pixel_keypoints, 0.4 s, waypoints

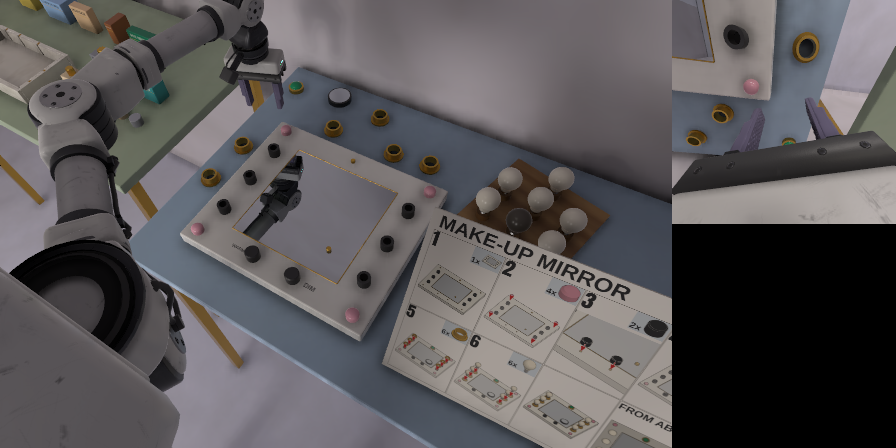R -155 -269 1020, 6 54 84, -98 -14 16, 58. Base. Camera 787, -6 -55 -83

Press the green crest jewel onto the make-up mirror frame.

R417246501445317501412312501 B601522502
